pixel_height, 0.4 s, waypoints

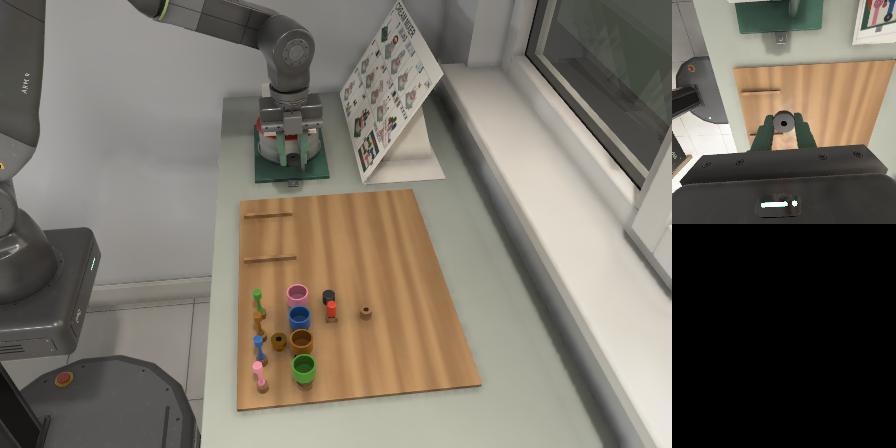R -79 615 891, 0 100 0, 99 0 15, 28. Base. Camera 773, 0 66 75, 100 0 0

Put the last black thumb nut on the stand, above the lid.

R296113182500479500490 B500500500
